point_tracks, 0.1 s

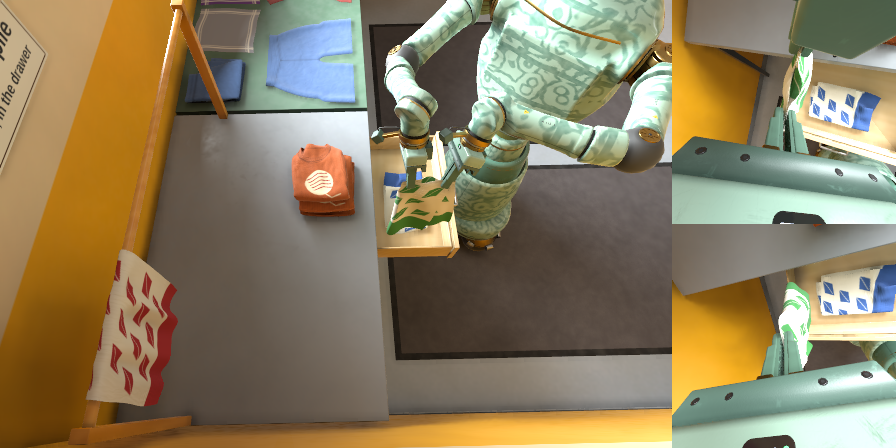R 192 -108 987, 8 70 71, -2 -71 70, 3. L 283 -108 989, -32 67 67, -3 -71 70, 5. Base. Camera 1896, -1 -41 -91
0: (412.5, 141.6, 0.901)
1: (410.3, 184.0, 0.979)
2: (408.9, 178.2, 0.995)
10: (470.5, 143.5, 0.908)
11: (443.6, 178.0, 0.998)
12: (445.8, 184.2, 0.980)
base: (0.000, 0.000, 0.000)

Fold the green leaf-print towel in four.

0: (411.8, 142.0, 0.903)
1: (410.2, 184.0, 0.981)
2: (409.0, 179.1, 0.995)
10: (470.2, 142.9, 0.908)
11: (444.0, 178.6, 0.995)
12: (445.8, 183.4, 0.981)
